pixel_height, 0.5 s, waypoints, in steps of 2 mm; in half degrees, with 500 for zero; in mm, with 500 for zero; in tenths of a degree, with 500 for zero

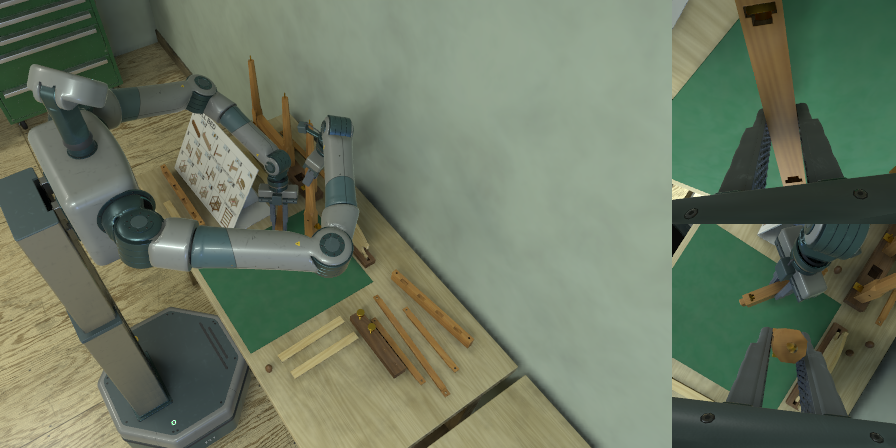R -54 1272 1123, -29 94 19, 53 -1 85, 24. L -168 1597 1177, -1 95 -31, 100 0 -5, 26. Base. Camera 2448, 1 80 60, 100 -2 0

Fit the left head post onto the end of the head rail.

R277216544499450500476 L279227425500500500475 B500500500
